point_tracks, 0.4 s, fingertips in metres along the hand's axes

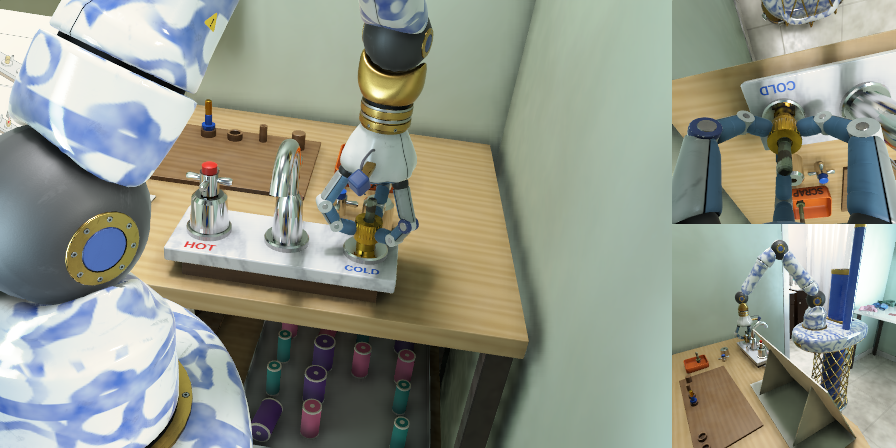R 41 11 852, -10 85 52, -66 -45 60, 28, tips 0 -22 131, 20 12 132, -18 10 132. Base. Camera 1372, 10 -85 -52
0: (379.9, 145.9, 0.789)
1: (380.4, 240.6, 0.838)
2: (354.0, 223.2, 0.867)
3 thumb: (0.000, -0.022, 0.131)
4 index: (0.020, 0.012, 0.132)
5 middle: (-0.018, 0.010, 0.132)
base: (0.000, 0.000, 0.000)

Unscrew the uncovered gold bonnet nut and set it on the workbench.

0: (379.8, 145.7, 0.788)
1: (380.1, 232.8, 0.852)
2: (354.2, 230.4, 0.851)
3 thumb: (0.000, -0.016, 0.129)
4 index: (0.010, 0.005, 0.126)
5 middle: (-0.007, 0.005, 0.125)
